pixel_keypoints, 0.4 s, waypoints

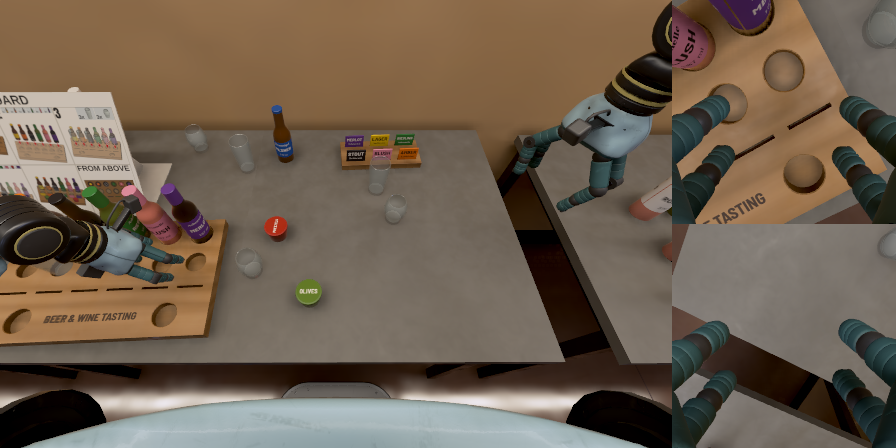R 331 -66 454, -10 58 81, -49 -74 47, 66, tips 18 -41 131, 19 41 131, -19 41 131, -19 -41 131. L -347 67 567, 15 27 95, 88 40 -25, 66, tips 19 41 131, 19 -41 131, -19 -42 131, -19 41 131. Base. Head 0 57. Camera 1471, 0 -54 -84

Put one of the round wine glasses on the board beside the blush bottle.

R780332500736466498689407503i500500500m500500500r500500500 L354512592408563545391512577t500501500i500500500m500500500r500500500 E500500
